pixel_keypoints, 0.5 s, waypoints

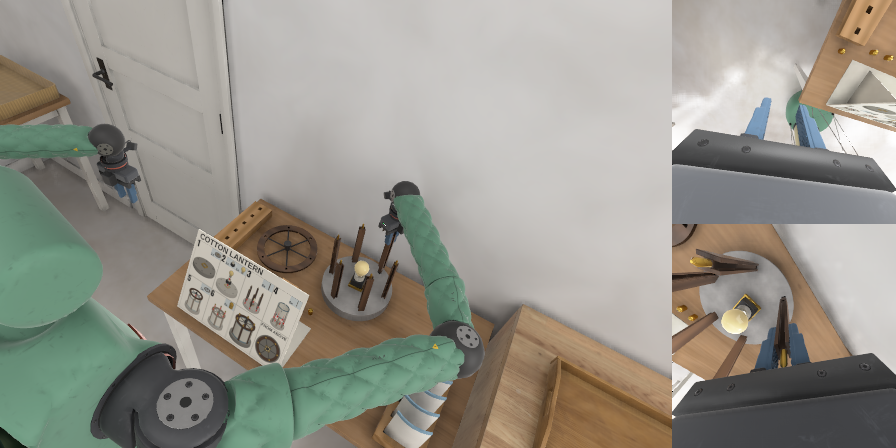R 187 53 1336, -11 67 73, 82 -35 45, 15. L -649 -88 1215, -11 68 73, 89 39 -22, 36. Base. Camera 1981, 11 -68 -73

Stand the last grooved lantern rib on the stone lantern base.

R560487504550524507555521502 L281412500 B500500500
